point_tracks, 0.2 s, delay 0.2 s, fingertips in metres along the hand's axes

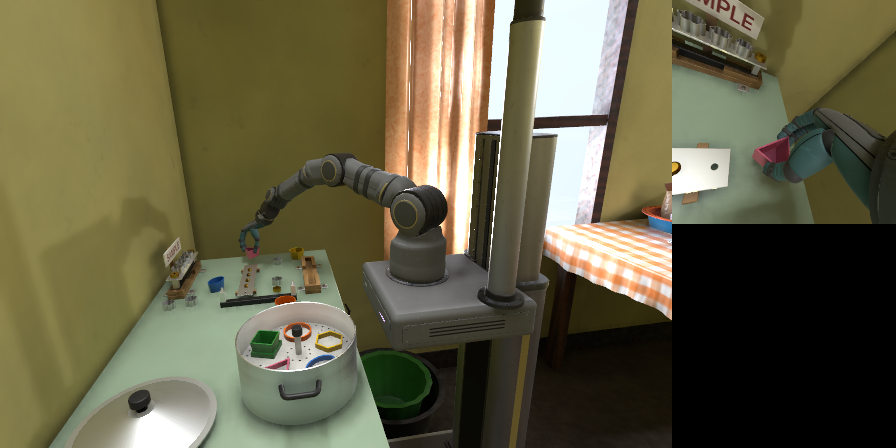R -304 89 1281, -5 99 14, -87 -11 48, 35, tips 13 16 104, 18 63 105, 3 64 105. Base. Camera 493, -4 -96 -29
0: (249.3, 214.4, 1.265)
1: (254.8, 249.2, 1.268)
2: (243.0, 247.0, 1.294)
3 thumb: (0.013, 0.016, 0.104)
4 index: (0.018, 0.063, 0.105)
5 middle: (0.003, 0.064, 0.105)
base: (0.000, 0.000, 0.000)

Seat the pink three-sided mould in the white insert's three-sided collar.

0: (249.8, 202.9, 1.158)
1: (252.5, 240.8, 1.165)
2: (245.1, 238.5, 1.191)
3 thumb: (0.013, 0.021, 0.104)
4 index: (0.018, 0.059, 0.104)
5 middle: (0.003, 0.060, 0.104)
